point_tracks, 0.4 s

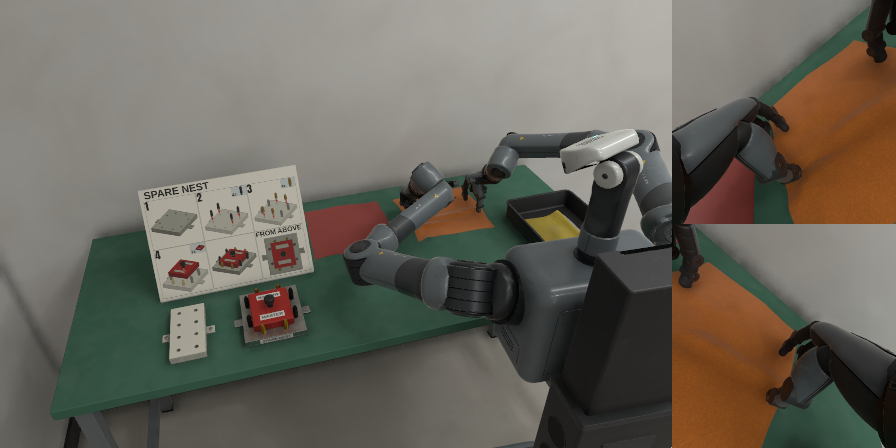R 440 -71 1686, 5 81 59, -24 -56 79, 36, tips 17 10 123, 27 82 125, 6 44 75, -13 40 67. L 248 -33 1651, 5 81 58, 25 55 -79, 36, tips 17 -11 124, 27 -82 125, 6 -44 75, -13 -40 66. Base. Camera 1778, -6 -82 -58
0: (476.3, 168.3, 1.615)
1: (476.4, 205.4, 1.664)
2: (468.5, 196.2, 1.708)
3: (0.017, 0.010, 0.123)
4: (0.027, 0.082, 0.125)
5: (0.006, 0.044, 0.075)
6: (-0.013, 0.040, 0.067)
10: (415.7, 179.5, 1.581)
11: (417.6, 217.3, 1.628)
12: (410.9, 207.7, 1.673)
13: (0.017, -0.011, 0.124)
14: (0.027, -0.082, 0.125)
15: (0.006, -0.044, 0.075)
16: (-0.013, -0.040, 0.066)
base: (0.000, 0.000, 0.000)

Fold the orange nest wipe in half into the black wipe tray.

0: (475.6, 166.9, 1.618)
1: (475.8, 204.2, 1.666)
2: (467.9, 194.9, 1.711)
3: (0.017, 0.010, 0.124)
5: (0.006, 0.044, 0.074)
10: (414.8, 177.8, 1.585)
11: (416.7, 215.5, 1.633)
12: (410.1, 206.0, 1.677)
13: (0.017, -0.010, 0.124)
14: (0.027, -0.083, 0.125)
